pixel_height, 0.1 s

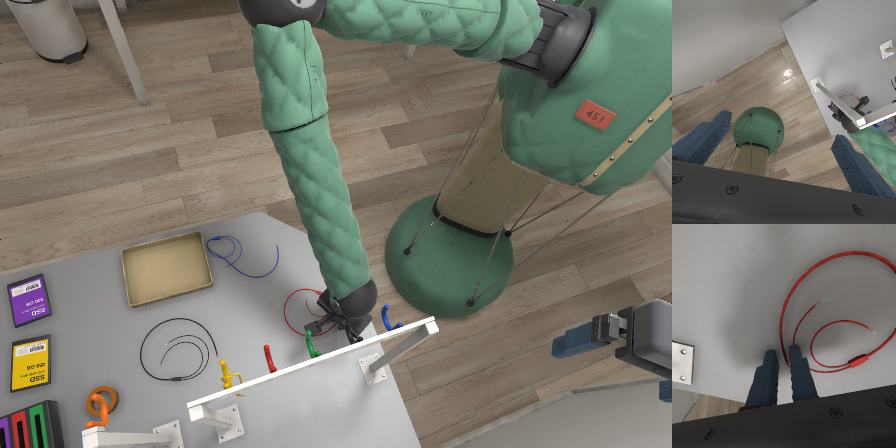R 129 964 235, -1 100 0, -75 0 66, 14. L 356 433 64, 0 100 0, -94 0 35, 110. Camera 977, 11 89 44, 99 -13 0

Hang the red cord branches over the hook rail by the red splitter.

R337321011500500500499 L616368544500500500500
